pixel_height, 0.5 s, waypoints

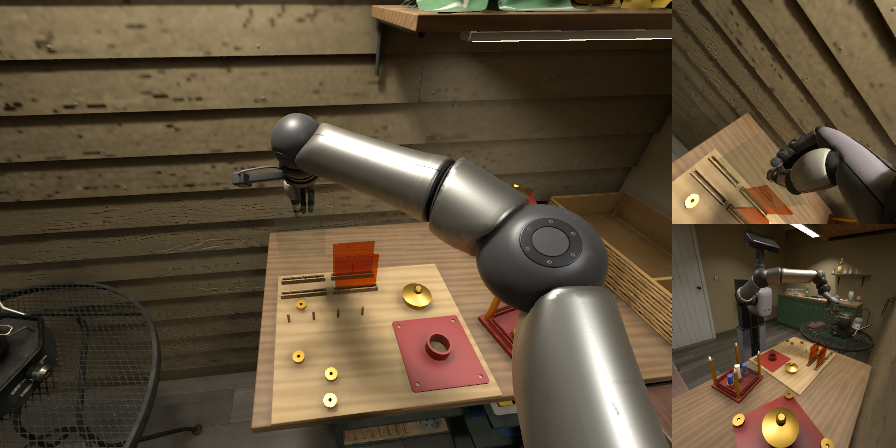R -72 333 475, 0 100 0, -10 0 99, 1, tips 13 32 105, 17 46 106, 4 45 105, -11 42 103. Base. Camera 594, 0 61 79, 100 0 0

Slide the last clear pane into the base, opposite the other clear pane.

R298209261500500500499t500505499i500497499m500499500r500499499 B538478384
